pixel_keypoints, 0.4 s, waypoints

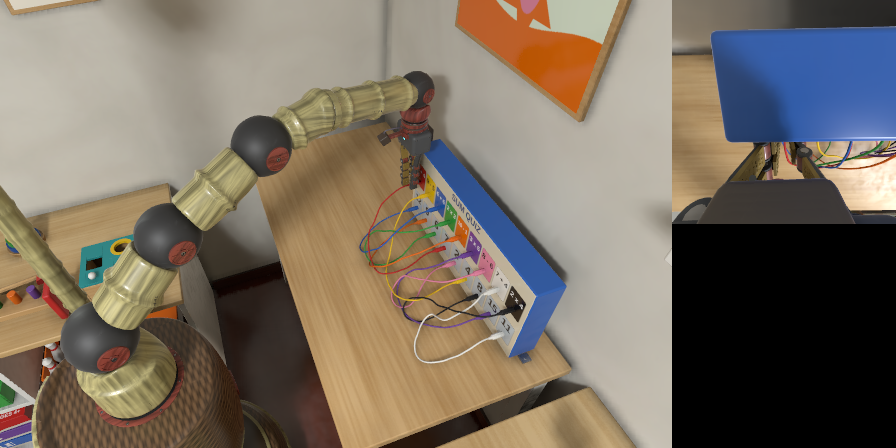R 206 -118 1237, 8 68 73, 35 67 -66, 11. Camera 989, -6 -69 -72

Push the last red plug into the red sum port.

R576382499570427503577442496
